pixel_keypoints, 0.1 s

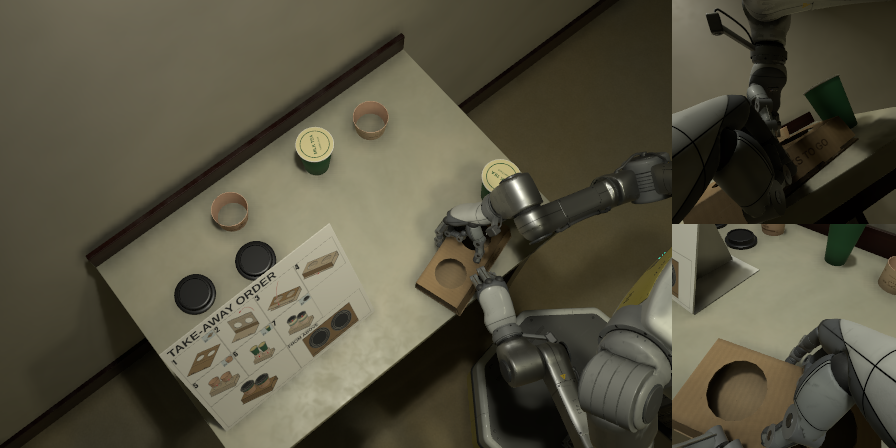R 277 61 1816, 0 76 65, -80 -39 46, 51, tips 11 6 134, 16 100 135, 7 47 80, -11 43 71. L 341 116 1819, -12 -42 90, 34 84 43, 0, tips 22 -47 87, 19 -47 133, 6 -47 80, -11 -43 71. Base. Camera 1785, -2 -34 -94

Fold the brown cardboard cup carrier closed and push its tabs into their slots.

R626478501632547502611532499t500500500i500485500m500500500r500500500 L665614500649579500646569500t500500500i498487504m500500500r500500500 B500500500
